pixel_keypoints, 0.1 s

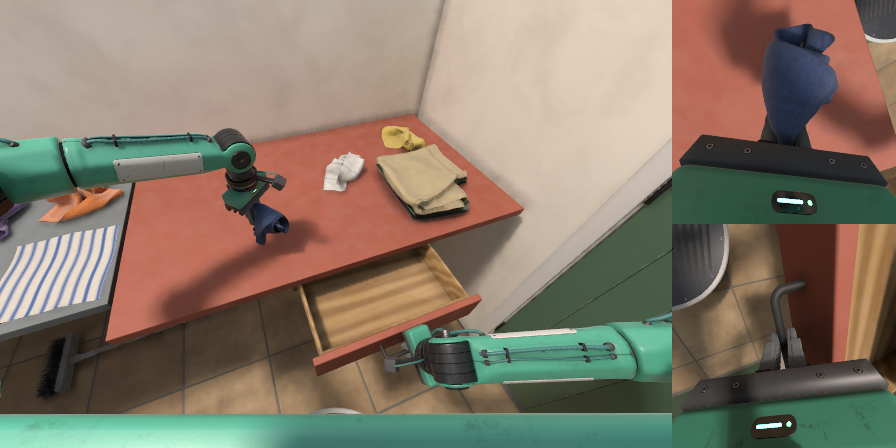R 179 313 670, -12 35 93, -33 -90 29, 10. L -212 -15 713, -1 65 76, -42 68 -60, 13. Base. Head 0 48. Camera 1443, 0 -67 -75

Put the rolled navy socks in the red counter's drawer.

R596704486575702489572689485 L408438500417495503422485497 B500500500 E500500
